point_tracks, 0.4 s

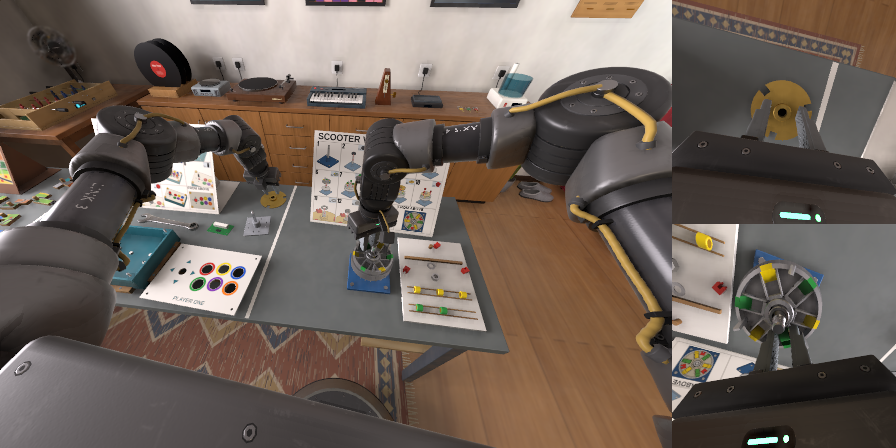R 86 54 601, 0 67 75, -91 30 -27, 17. L -246 -128 851, 4 37 93, 99 8 -8, 36. Base. Camera 593, 0 -67 -75
0: (373.0, 211.8, 0.511)
1: (373.2, 241.0, 0.606)
2: (361.1, 245.5, 0.596)
10: (259.2, 170.6, 0.740)
11: (277.5, 189.7, 0.849)
12: (263.3, 188.7, 0.853)
base: (0.000, 0.000, 0.000)

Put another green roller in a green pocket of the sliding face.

0: (380.4, 194.9, 0.466)
1: (379.1, 229.1, 0.561)
2: (366.6, 234.4, 0.550)
10: (259.0, 170.6, 0.740)
11: (277.4, 189.7, 0.849)
12: (263.2, 188.7, 0.853)
